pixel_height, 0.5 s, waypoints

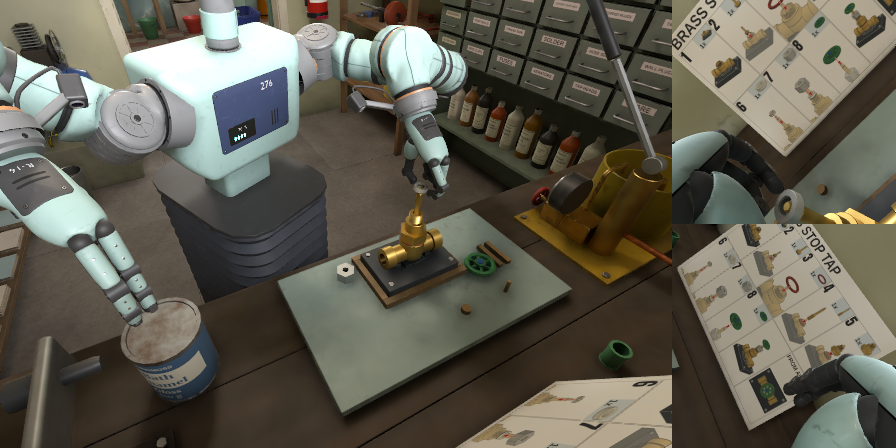R -201 238 207, 0 100 0, 77 0 -63, 81, tips 13 -10 103, 18 89 104, 3 90 105. L 128 333 459, 0 100 -2, -49 2 87, 18, tips 13 -18 90, 14 -61 92, 5 -36 59. Base. Camera 533, -1 66 75, 100 2 0

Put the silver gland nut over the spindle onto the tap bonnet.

R112276294500500500500 L424168241502500500501t500501501i500500500m500500503 B500500500
